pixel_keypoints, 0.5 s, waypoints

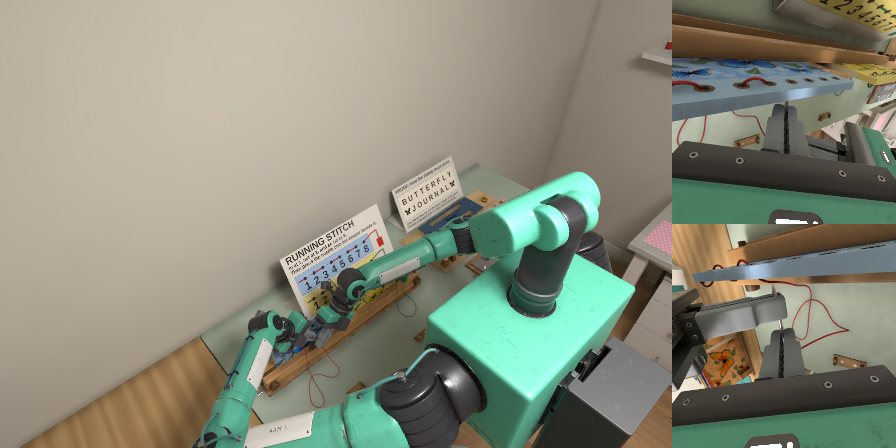R -45 347 1330, -44 86 25, 62 9 78, 2. L -75 331 1349, 52 31 80, 57 -82 -6, 3. Base. Camera 1279, -5 -75 -66

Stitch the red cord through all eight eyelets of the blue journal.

R502626500482675502485675497 L450658500477658500471673501 B500500500
